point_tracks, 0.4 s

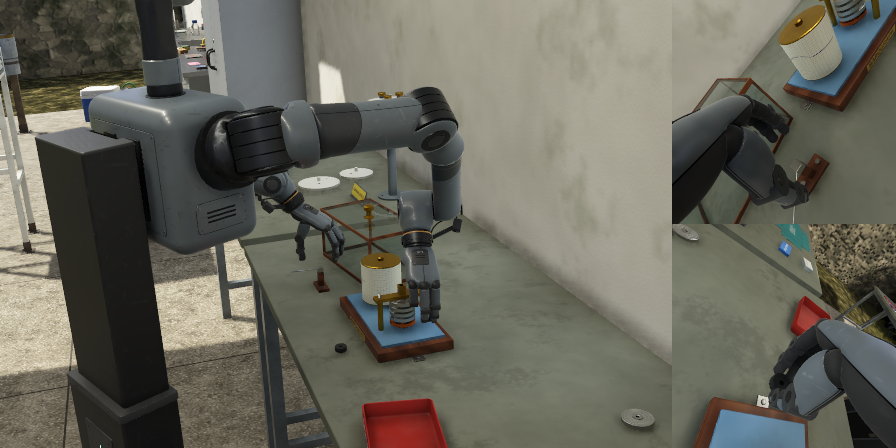R 192 183 1634, 6 94 33, -2 34 -94, 17, tips 16 27 123, 25 61 124, 6 60 124, -13 42 57. L -43 79 2003, 6 94 33, -98 0 18, 68, tips 17 -4 124, 27 -89 125, 6 -89 125, -16 -88 121. Base. Camera 837, -6 -94 -34
0: (427.1, 257.9, 1.594)
1: (427.5, 307.9, 1.651)
2: (429.0, 315.8, 1.617)
3: (0.016, 0.027, 0.123)
4: (0.025, 0.061, 0.124)
5: (0.006, 0.060, 0.124)
6: (-0.013, 0.042, 0.057)
10: (314.6, 209.2, 1.963)
11: (300.9, 254.1, 2.011)
12: (335.1, 254.4, 1.995)
13: (0.017, -0.004, 0.124)
14: (0.027, -0.089, 0.125)
15: (0.006, -0.089, 0.125)
16: (-0.016, -0.088, 0.121)
base: (0.000, 0.000, 0.000)

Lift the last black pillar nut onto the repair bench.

0: (431.3, 291.4, 1.558)
1: (435.2, 343.7, 1.606)
2: (428.7, 347.8, 1.591)
3: (0.018, 0.048, 0.117)
4: (0.024, 0.050, 0.121)
5: (0.006, 0.050, 0.120)
6: (-0.013, 0.041, 0.058)
10: (314.7, 209.2, 1.962)
11: (301.0, 254.2, 2.010)
12: (335.2, 254.4, 1.995)
16: (-0.016, -0.089, 0.121)
